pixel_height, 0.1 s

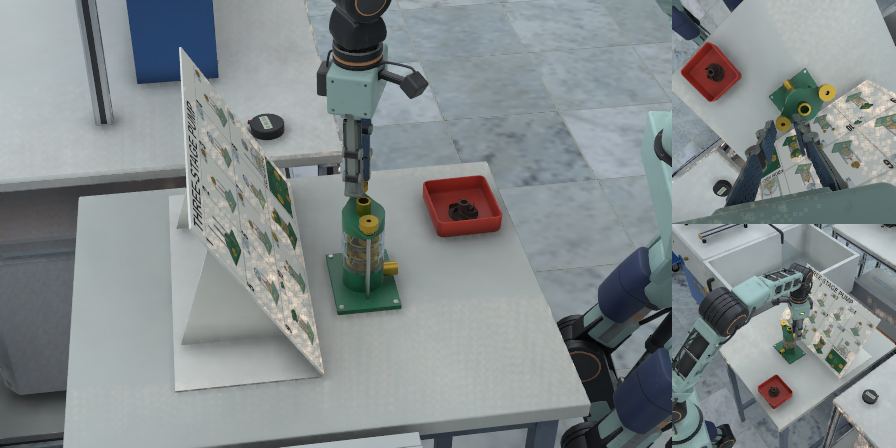R 25 897 1243, 1 100 1, -24 1 -97, 30. Base. Camera 1059, 0 62 78, 100 0 0

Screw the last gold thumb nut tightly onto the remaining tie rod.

R357173162500500500501 B500500500
